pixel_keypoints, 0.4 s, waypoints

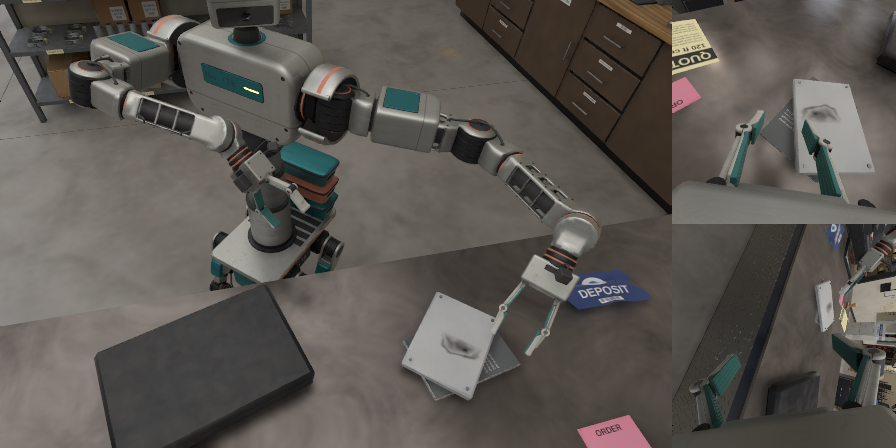R -112 -13 1113, 62 76 20, 55 -25 -79, 144. L 386 245 961, -45 88 13, -79 -47 40, 66. Camera 947, 3 -68 -73

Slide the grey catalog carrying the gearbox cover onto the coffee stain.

R424435499440503499471478499 L715568491653612506720670476
